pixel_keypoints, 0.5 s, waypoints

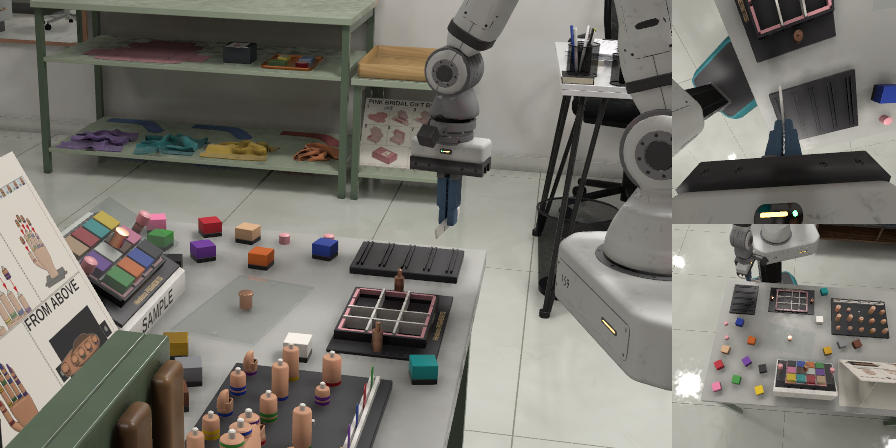R 168 -12 1680, -1 94 33, -92 -14 37, 2. Camera 606, 3 -95 -32

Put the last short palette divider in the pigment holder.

R582389452587511452581506456
